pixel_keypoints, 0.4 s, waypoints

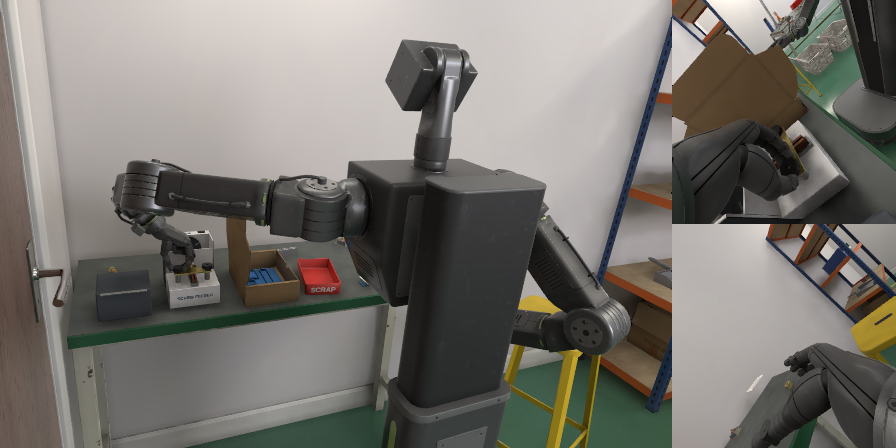R 288 135 1351, -64 -36 68, 77 -20 61, 81, tips 13 -10 103, 18 89 104, 3 90 105, -11 90 102, -24 88 86. L -399 107 1239, -8 94 34, -91 7 -40, 17, tips 11 -25 104, 20 -54 104, 5 -54 104, -8 -34 54, -18 -33 49. Base. Camera 653, 8 -94 -34

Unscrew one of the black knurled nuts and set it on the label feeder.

R639601499591579499614565499i500500500r500500500 L341496500339565497344561502t505474489i498513496m499512495r500500497l501500497 B500499500
